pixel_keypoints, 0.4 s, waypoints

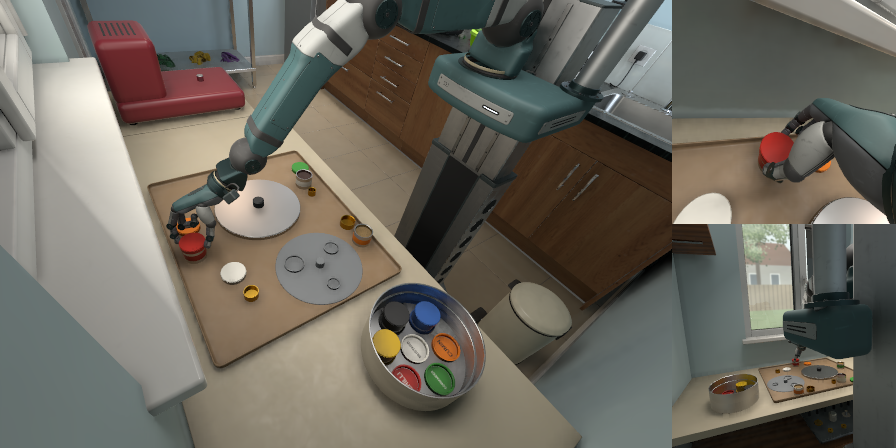R -326 37 700, -16 91 38, -99 -14 -7, 33, tips 15 13 124, 15 78 125, 6 45 63. Base. Camera 626, 14 -69 -71

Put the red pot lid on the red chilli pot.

R356452507365528506348525508t501514498i501486498m500500500 B500500500
